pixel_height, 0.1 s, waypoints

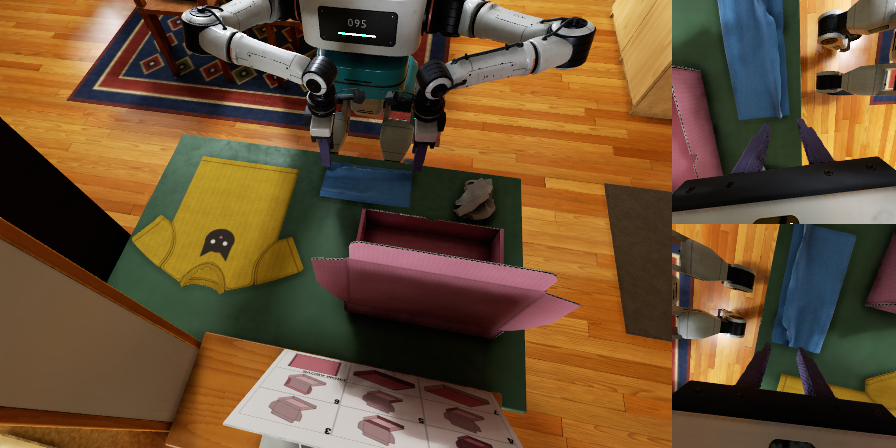R -63 825 679, 0 100 0, -11 0 -99, 48. L 176 826 653, 0 100 0, 11 0 99, 51. Base. Camera 903, -4 87 49, 100 5 0

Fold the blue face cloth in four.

R326152081500500499500 L417157080501500500500
